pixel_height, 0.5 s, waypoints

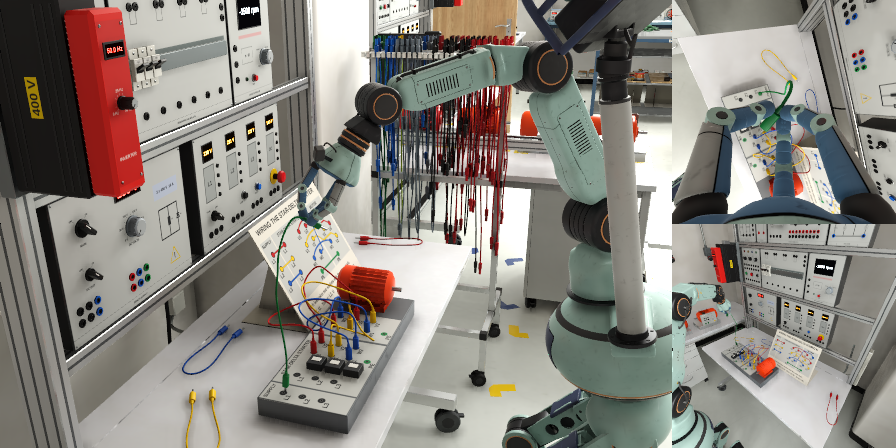R -68 454 1233, -56 80 -20, -42 -6 91, 5, tips 0 -21 145, 4 0 146, -6 3 147. Base. Camera 881, -1 36 93, 100 3 0

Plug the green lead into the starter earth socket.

R338248340466532530511t500515492i477489482m524487482 B500500500
